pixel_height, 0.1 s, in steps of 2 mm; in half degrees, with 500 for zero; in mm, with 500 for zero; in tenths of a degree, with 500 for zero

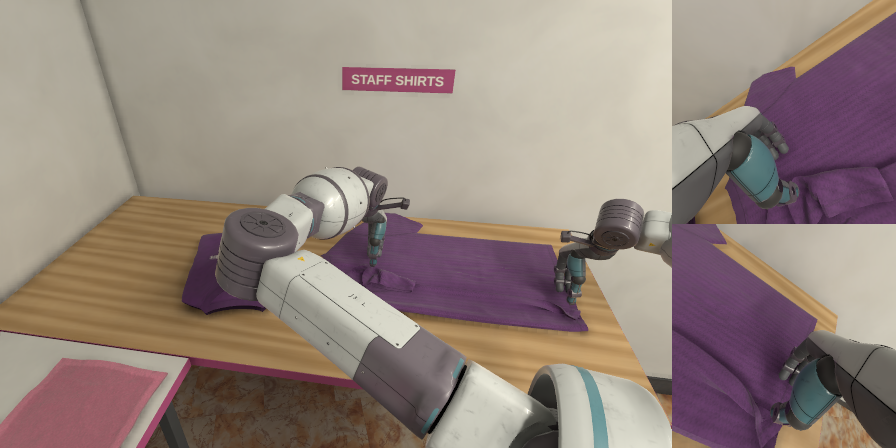R 581 728 805, -4 97 -24, 17 24 96, 41, tips 21 27 153, 30 88 155, 6 88 154. L 99 722 961, -4 96 -28, -17 -28 -94, 51, tips 22 -22 154, 30 -94 154, 6 -93 155. Base. Camera 1573, -1 54 84, 100 2 0

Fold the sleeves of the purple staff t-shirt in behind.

R565282428506500499501t500500500i500500501m500500500 L374249431507500499500t500500500i500500500m500499499 B500500500
